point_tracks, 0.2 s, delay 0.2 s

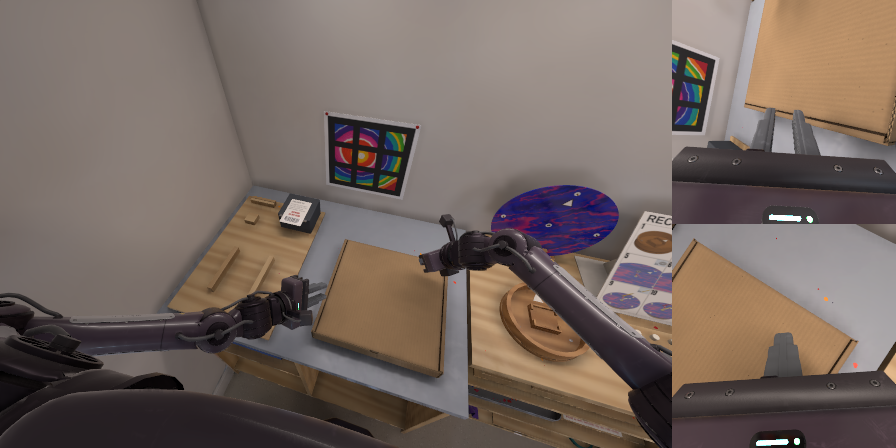R 252 106 780, -23 22 95, 93 -23 28, 0. L -39 177 715, 61 -6 79, -8 99 13, 20. Base. Head 17 49. Camera 1581, 0 -66 -75
0: (449.3, 255.5, 0.666)
1: (420.2, 260.9, 0.777)
2: (426.1, 259.0, 0.783)
10: (285.5, 303.6, 0.621)
11: (319.6, 297.6, 0.718)
12: (320.6, 283.1, 0.713)
base: (0.000, 0.000, 0.000)
head: (0.301, 0.851)

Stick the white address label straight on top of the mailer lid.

0: (469.5, 266.9, 0.624)
1: (434.5, 275.2, 0.730)
2: (439.4, 271.3, 0.738)
10: (266.1, 285.4, 0.674)
11: (295.3, 265.2, 0.776)
12: (294.1, 253.7, 0.757)
